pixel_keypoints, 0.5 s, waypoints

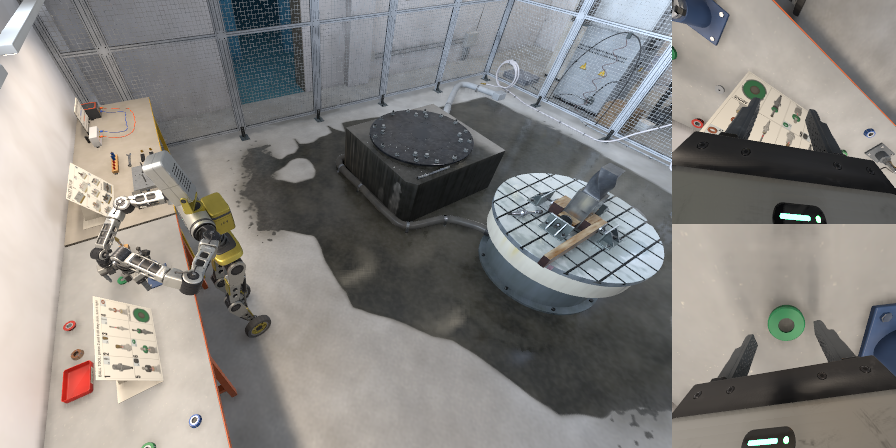R -1249 302 1785, -1 69 73, 83 -39 39, 80. L -874 271 1411, -3 68 73, 79 46 -40, 65. Base. Camera 1570, 1 -68 -73

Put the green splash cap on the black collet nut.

R277562514278586514296574514 L296565500313595500304580500 B500500500
